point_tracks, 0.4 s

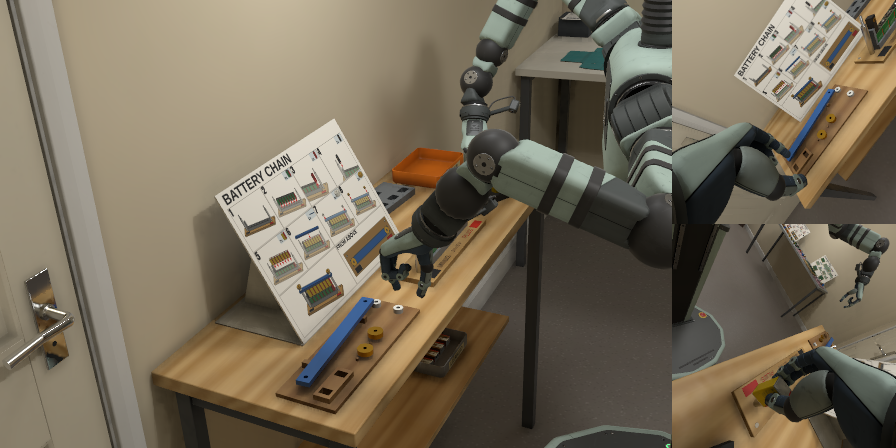R 308 -106 1801, 6 89 45, -19 45 -87, 12, tips 12 26 104, 19 51 105, 5 51 105, -9 35 48. L 107 93 1242, 7 90 43, 82 19 -54, 16, tips 13 -19 105, 13 -60 105, 5 -36 62, -9 -34 55. Base. Camera 1623, -7 -90 -43
0: (478.9, 121.0, 1.748)
1: (478.2, 170.9, 1.815)
2: (477.6, 176.8, 1.787)
3: (0.012, 0.026, 0.104)
4: (0.019, 0.051, 0.105)
5: (0.005, 0.051, 0.105)
6: (-0.009, 0.035, 0.048)
10: (404.4, 212.6, 1.191)
11: (418.0, 288.6, 1.232)
12: (397.0, 282.9, 1.252)
13: (0.013, -0.019, 0.105)
14: (0.013, -0.060, 0.105)
15: (0.005, -0.036, 0.062)
16: (-0.009, -0.034, 0.055)
base: (0.000, 0.000, 0.000)

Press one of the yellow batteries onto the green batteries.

0: (473.0, 126.4, 1.708)
1: (474.2, 178.6, 1.768)
2: (469.2, 181.9, 1.754)
3: (0.014, 0.048, 0.095)
4: (0.018, 0.042, 0.102)
5: (0.005, 0.040, 0.100)
6: (-0.009, 0.036, 0.047)
10: (404.4, 212.7, 1.191)
11: (418.1, 288.8, 1.232)
12: (396.9, 283.0, 1.252)
14: (0.013, -0.059, 0.105)
15: (0.005, -0.036, 0.063)
16: (-0.009, -0.034, 0.054)
